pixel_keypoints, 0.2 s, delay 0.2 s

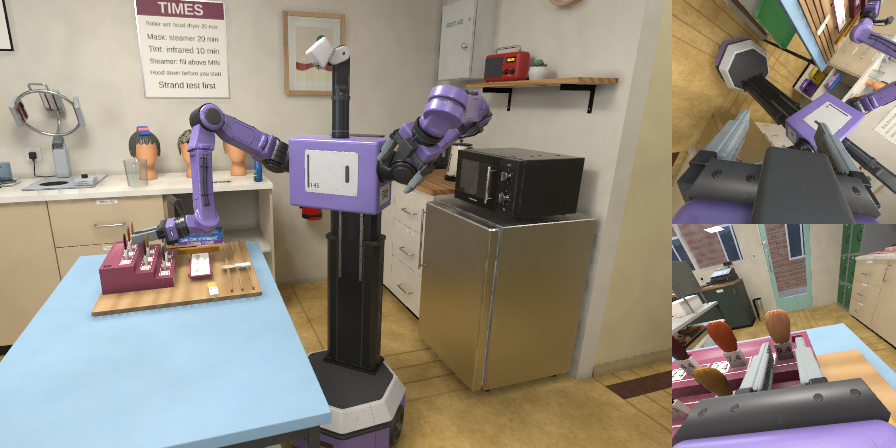R -620 42 1335, -94 24 -23, -29 -26 92, 33. L 146 -125 1022, -37 53 77, -57 -78 27, 94. Base. Camera 516, 1 -96 -27

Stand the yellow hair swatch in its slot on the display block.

R357493487316506492321501501 L586369500 B500500500
